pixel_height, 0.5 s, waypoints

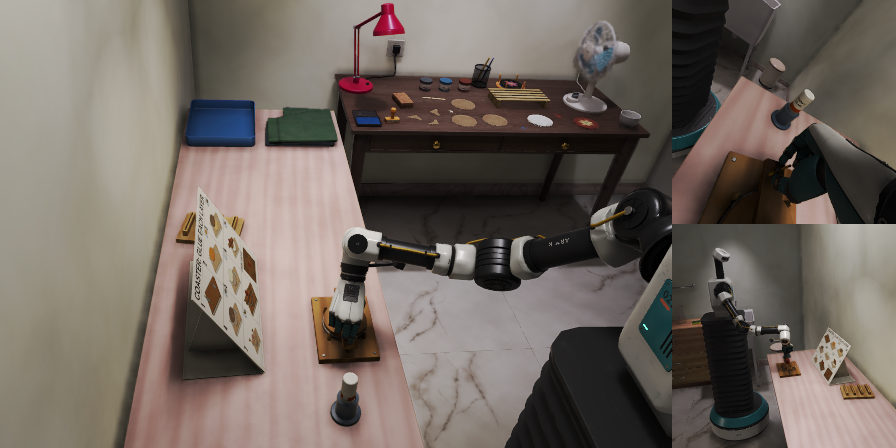R 117 1002 885, 0 100 -1, -14 -1 -99, 7, tips 15 31 124, 16 62 125, 6 44 74, -10 40 66, -21 39 59. Base. Camera 1079, 5 61 79, 100 -8 0

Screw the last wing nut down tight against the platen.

R350335071501535500501t500499500i500501500m500500500r500500500l500500499 B500500500
